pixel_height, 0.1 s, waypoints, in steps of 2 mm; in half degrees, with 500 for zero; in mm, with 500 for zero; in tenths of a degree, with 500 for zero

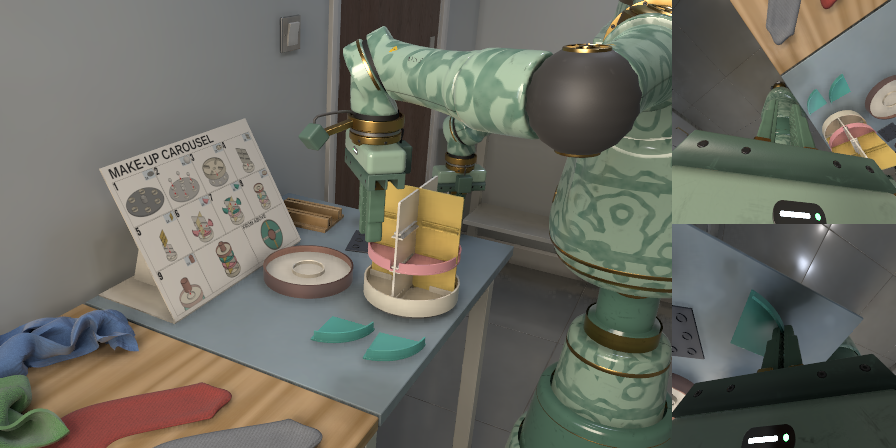R 289 598 1439, 1 100 0, 99 -1 16, 4. L 56 357 816, 1 100 0, -23 0 97, 18. Base. Camera 1440, 1 40 92, 100 -3 0

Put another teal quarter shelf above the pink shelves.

R460213429500500501496 L370227542499499501500 B500500500
